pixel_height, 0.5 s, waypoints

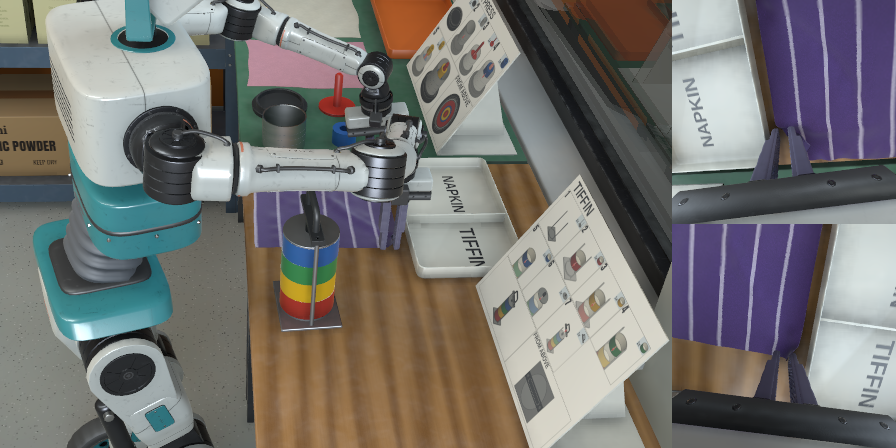R 187 1204 1527, 0 100 0, 99 0 11, 16. L 173 1202 1760, 12 99 2, -99 12 -10, 16. Base. Camera 1222, 4 61 79, 100 -7 0

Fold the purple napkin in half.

R395234033500500500500 L379167036500499501500 B500500500
